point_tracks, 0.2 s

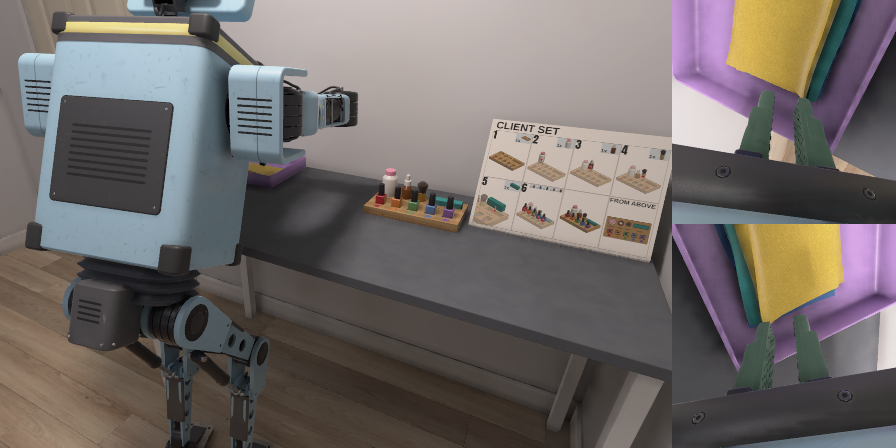R -241 -217 1379, 19 62 76, 40 -76 52, 18. L -437 -268 1469, 19 61 77, -40 76 -51, 18. Base. Camera 1314, 1 -89 -45
0: (251.1, 130.0, 1.287)
1: (260.4, 162.2, 1.369)
2: (266.0, 154.5, 1.389)
10: (197.7, 121.1, 1.377)
11: (209.8, 151.6, 1.459)
12: (215.7, 144.5, 1.479)
base: (0.000, 0.000, 0.000)

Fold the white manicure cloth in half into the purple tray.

0: (253.0, 121.5, 1.277)
1: (260.6, 156.1, 1.351)
2: (266.6, 149.2, 1.374)
10: (196.5, 112.7, 1.373)
11: (206.8, 145.3, 1.448)
12: (213.2, 138.9, 1.470)
